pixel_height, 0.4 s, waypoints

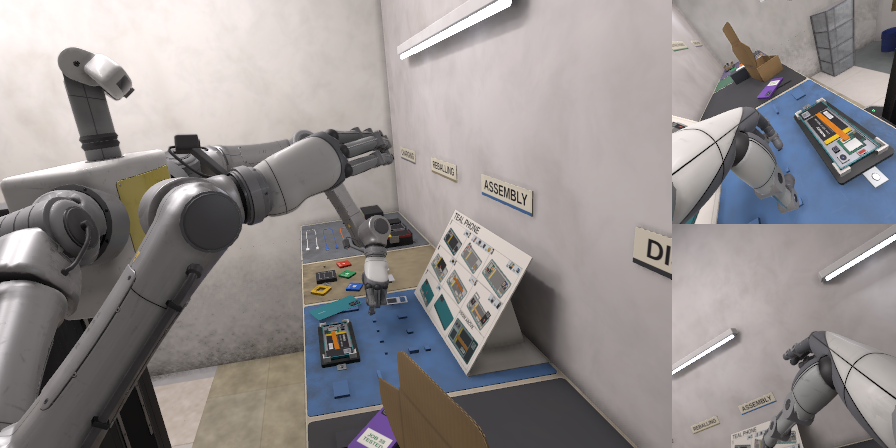R -4 76 555, 36 24 90, 88 -41 -24, 104, tips 9 -10 133, 25 112 135, 7 113 135, -11 113 131. L 24 563 1020, -17 98 -2, -5 1 100, 26, tips 15 -21 122, 17 -81 123, 7 -47 80, -11 -43 71. Base. Camera 628, -4 28 96, 99 13 0

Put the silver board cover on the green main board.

R339162553 L395292042502505496501t500500500i500500500m500500500r500500500
